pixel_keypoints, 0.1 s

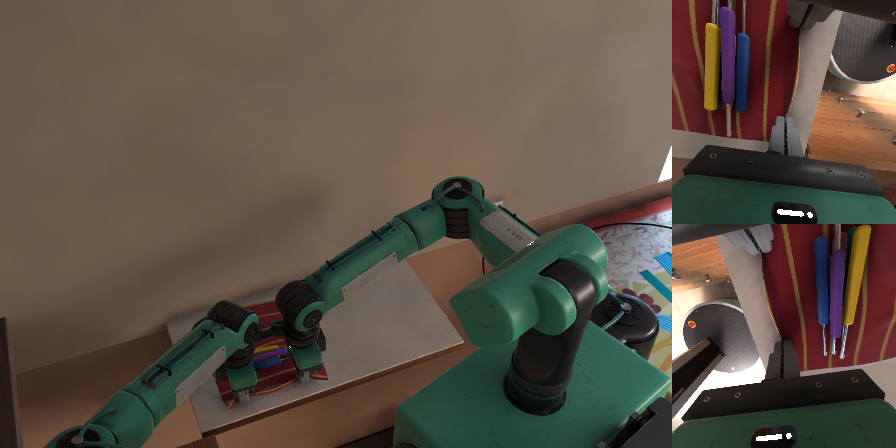R -67 303 1440, -1 75 66, -35 -63 70, 2. L -183 333 1405, 0 75 66, 35 62 -70, 2. Camera 1184, 1 -76 -65

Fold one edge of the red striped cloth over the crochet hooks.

R466666496468729498465720495 L400697495407759496406750494
